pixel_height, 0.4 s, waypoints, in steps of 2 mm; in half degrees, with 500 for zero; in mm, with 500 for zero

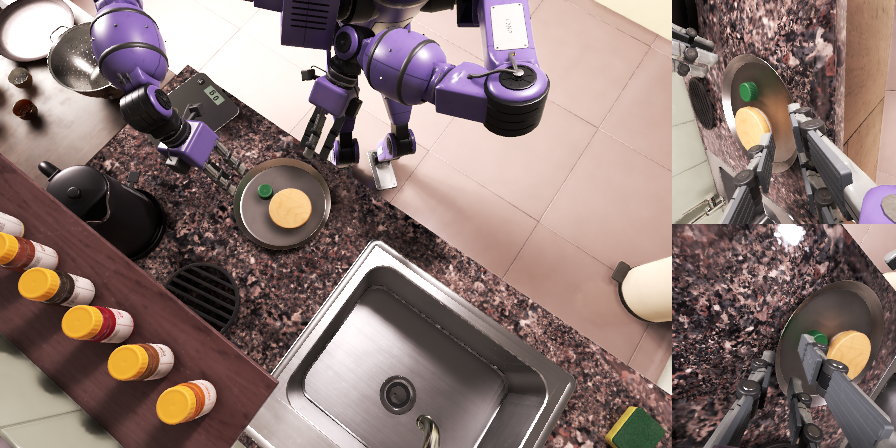R -251 907 392, 38 91 -15, 85 -41 -32, 23. L -56 904 463, -38 74 -55, 35 67 66, 23. Camera 1888, 0 96 29, 100 0 0

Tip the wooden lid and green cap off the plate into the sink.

R228177488500500500500 L312147492500500500500
